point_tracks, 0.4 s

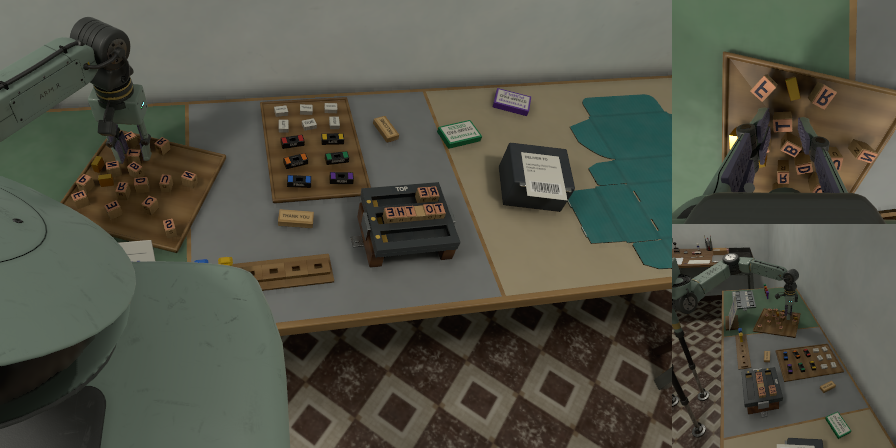R -400 -145 1110, -7 60 80, 100 8 3, 36. Base. Camera 865, 7 -60 -80
0: (117.9, 102.4, 1.015)
1: (117.9, 148.2, 1.109)
2: (146.8, 150.5, 1.111)
base: (0.000, 0.000, 0.000)

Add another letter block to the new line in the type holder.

0: (118.0, 102.4, 1.015)
1: (122.3, 148.5, 1.110)
2: (142.4, 150.2, 1.111)
